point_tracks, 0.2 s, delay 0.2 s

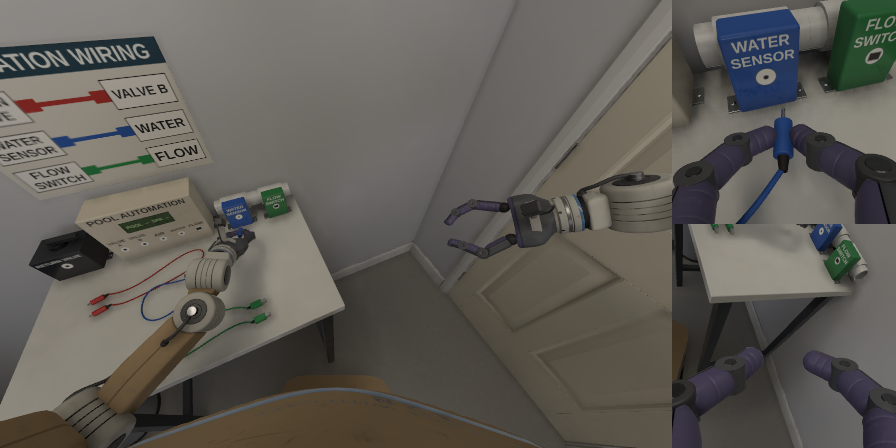R 240 15 456, -77 19 61, 1 -95 30, 27, tips 0 -23 146, 0 21 146. L -289 27 673, -14 -32 94, 98 -14 10, 7, tips 0 11 146, 0 -12 146. Base. Head 0 49. Camera 591, 0 -66 -75
0: (529.6, 218.6, 0.382)
1: (454.7, 241.7, 0.449)
2: (451.2, 219.2, 0.463)
3: (0.000, -0.023, 0.146)
4: (0.000, 0.021, 0.146)
10: (226.5, 249.2, 0.560)
11: (243.4, 231.3, 0.674)
12: (234.3, 232.6, 0.671)
13: (0.000, 0.011, 0.146)
14: (0.000, -0.012, 0.146)
base: (0.000, 0.000, 0.000)
head: (0.000, 0.849)

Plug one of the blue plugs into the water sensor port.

0: (512.6, 231.1, 0.430)
1: (445.4, 243.9, 0.503)
2: (447.0, 225.0, 0.522)
4: (0.000, 0.022, 0.146)
10: (239.4, 239.4, 0.594)
11: (244.3, 225.2, 0.704)
12: (237.7, 227.1, 0.699)
13: (0.000, -0.013, 0.132)
14: (0.000, 0.025, 0.123)
